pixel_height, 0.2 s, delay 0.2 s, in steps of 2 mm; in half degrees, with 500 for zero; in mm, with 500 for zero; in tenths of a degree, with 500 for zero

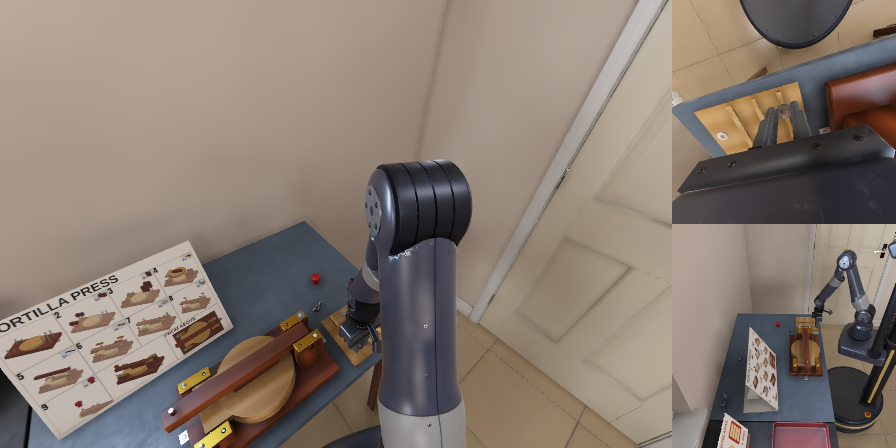R 64 703 371, 0 100 0, -80 0 -60, 21. Base. Camera 1566, 0 61 79, 100 0 0

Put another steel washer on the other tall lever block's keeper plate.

R339328471500500500494 B500500500
